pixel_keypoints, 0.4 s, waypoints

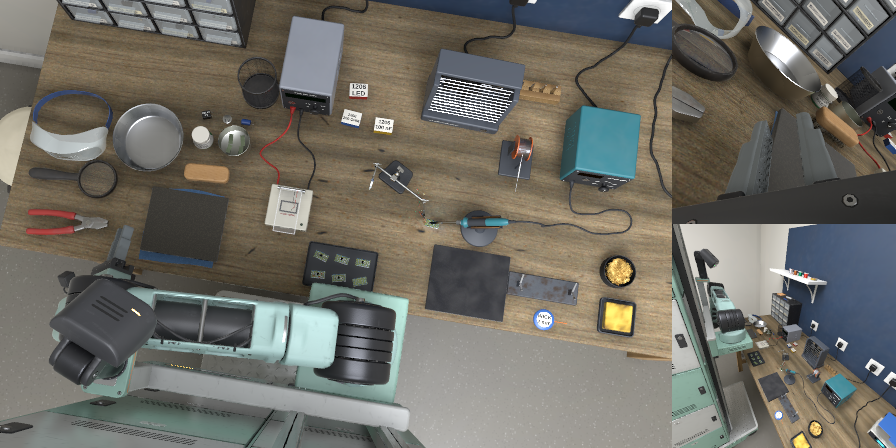R -432 20 1395, 18 -90 39, 61 -21 -76, 22. Camera 2300, 2 -17 -99

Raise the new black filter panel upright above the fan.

R270588479285511486294503482
